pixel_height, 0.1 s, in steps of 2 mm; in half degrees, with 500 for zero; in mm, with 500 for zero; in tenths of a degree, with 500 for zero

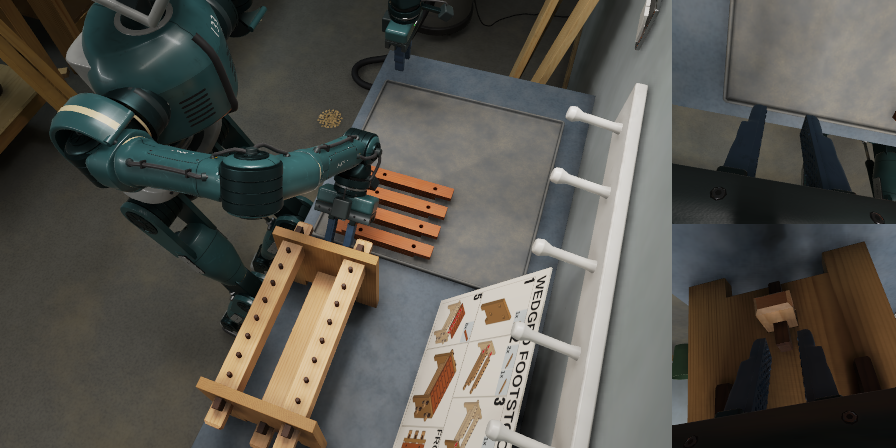R -63 936 501, -26 71 -65, 93 0 -37, 24. L 92 866 947, 0 100 1, -39 1 -92, 30. Base. Camera 1863, -6 86 51, 100 7 0

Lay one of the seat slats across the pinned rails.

R341236471503515492500 L402058498 B500500500
